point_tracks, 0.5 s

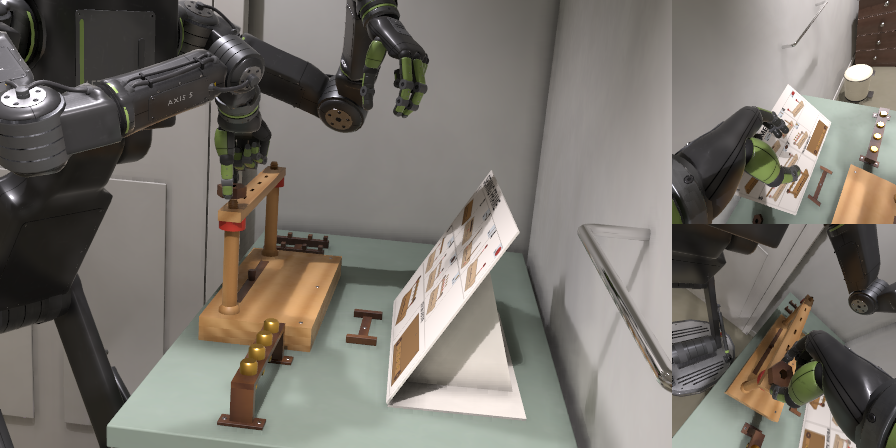R -164 -59 1359, -8 96 25, 5 -25 97, 22, tips 15 20 124, 15 69 125, 6 45 63, -11 43 56, -22 42 51. L 76 -184 1350, -19 97 12, -70 -22 68, 54, tips 15 -13 124, 23 -82 126, 7 -81 125, -10 -40 66, -22 -39 59. Base. Camera 547, 7 -96 -25
0: (233.3, 107.8, 1.329)
1: (227.3, 187.7, 1.339)
2: (231.9, 182.1, 1.380)
3: (0.015, 0.020, 0.124)
4: (0.015, 0.069, 0.125)
5: (0.006, 0.045, 0.063)
6: (-0.011, 0.043, 0.056)
7: (-0.022, 0.042, 0.051)
10: (399.6, 25.7, 1.336)
11: (367.0, 100.7, 1.375)
12: (402.3, 106.8, 1.325)
13: (0.015, -0.013, 0.124)
14: (0.023, -0.082, 0.126)
15: (0.007, -0.081, 0.125)
16: (-0.010, -0.040, 0.066)
17: (-0.022, -0.039, 0.059)
base: (0.000, 0.000, 0.000)

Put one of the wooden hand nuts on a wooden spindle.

0: (235.0, 112.7, 1.334)
1: (229.9, 191.3, 1.351)
2: (232.8, 187.7, 1.377)
3: (0.017, 0.039, 0.120)
4: (0.017, 0.053, 0.121)
10: (399.5, 25.7, 1.336)
11: (366.9, 100.7, 1.375)
12: (402.2, 106.7, 1.325)
13: (0.015, -0.012, 0.124)
14: (0.023, -0.081, 0.126)
17: (-0.021, -0.039, 0.059)
base: (0.000, 0.000, -0.001)
